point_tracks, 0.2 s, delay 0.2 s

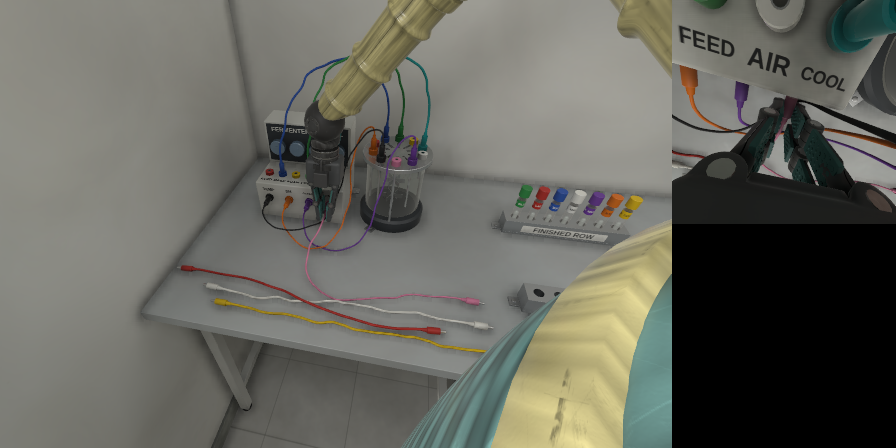R -26 -36 835, -1 80 60, 98 14 -16, 12. Base. Camera 602, -1 -75 -66
0: (324.2, 166.6, 0.762)
1: (318.5, 208.2, 0.837)
2: (330.8, 209.9, 0.832)
base: (0.000, 0.000, 0.000)

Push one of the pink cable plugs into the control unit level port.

0: (326.1, 164.4, 0.768)
1: (322.8, 205.8, 0.844)
2: (330.5, 206.8, 0.840)
